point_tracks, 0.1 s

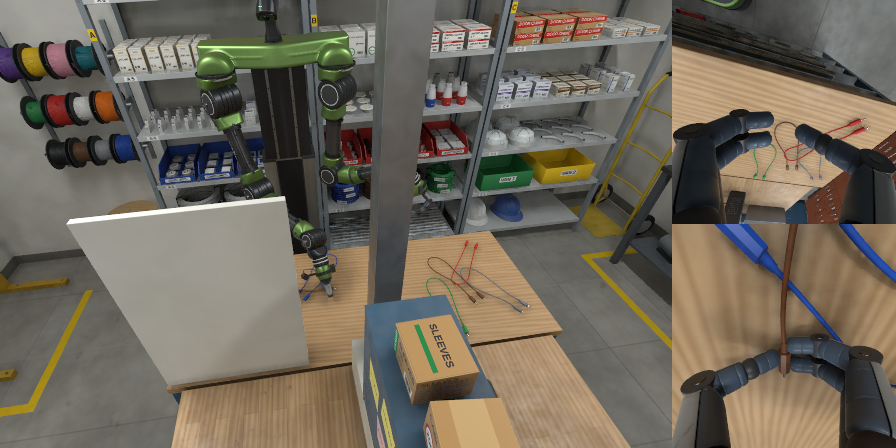R -30 264 1455, 15 74 66, -27 -61 75, 5, tips 0 -12 126, 12 10 128, -12 11 130. L 347 -48 1577, 10 89 44, 95 -22 22, 21, tips 0 20 130, 12 -18 130, -12 -19 130. Base. Camera 1113, -3 -78 -63
0: (322.2, 269.8, 1.376)
1: (328.2, 292.1, 1.445)
2: (326.6, 287.4, 1.464)
3: (0.000, -0.012, 0.126)
4: (0.012, 0.010, 0.128)
5: (-0.012, 0.011, 0.130)
10: (415.6, 185.7, 1.525)
11: (420.1, 210.9, 1.582)
12: (411.4, 212.9, 1.573)
13: (0.000, 0.020, 0.130)
14: (0.012, -0.018, 0.130)
15: (-0.012, -0.019, 0.130)
base: (0.000, 0.000, 0.000)

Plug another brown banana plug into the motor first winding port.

0: (321.7, 267.3, 1.369)
1: (327.5, 289.3, 1.441)
2: (326.2, 285.5, 1.455)
3: (0.000, -0.003, 0.122)
4: (0.012, 0.004, 0.126)
5: (-0.012, 0.003, 0.125)
10: (415.6, 185.7, 1.524)
11: (420.1, 210.9, 1.582)
12: (411.4, 212.9, 1.573)
15: (-0.012, -0.019, 0.131)
